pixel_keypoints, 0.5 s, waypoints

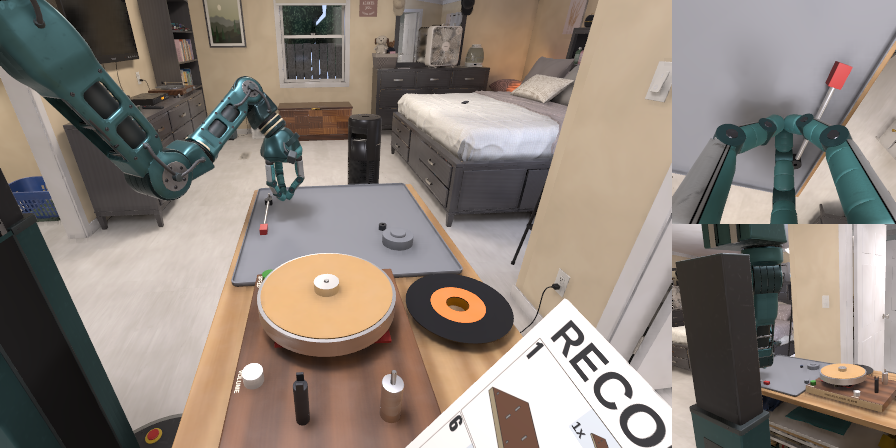R -128 -77 877, 1 88 48, -99 -5 11, 0, tips 0 -9 154, 7 4 154, -7 4 154. Base. Camera 423, -1 -88 -47

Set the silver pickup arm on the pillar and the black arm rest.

R436382519446451518434451517t500491499i507504498m493504499 B500500500
